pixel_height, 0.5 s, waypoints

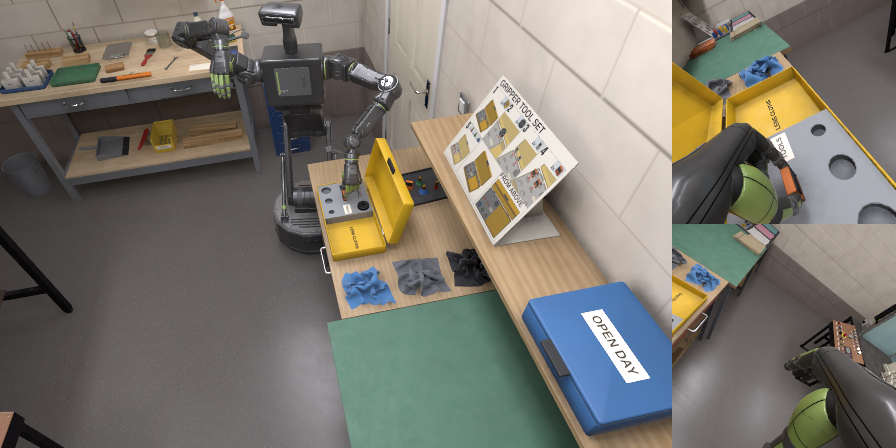R -475 892 1601, 0 100 0, 0 0 -100, 96, tips 15 -12 123, 21 106 124, 4 106 125, -13 107 122, -28 104 102. L -37 1322 1421, -25 97 -5, -20 0 98, 16, tips 15 -25 124, 15 -66 126, 6 -45 63, -10 -43 56, -22 -41 51. Base. Camera 1397, -4 73 68, 100 6 0

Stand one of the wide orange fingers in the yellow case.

R229087505500500500500 L344193067500500500485t500485497i502515496m500500500r500500500l500500500 B500500500
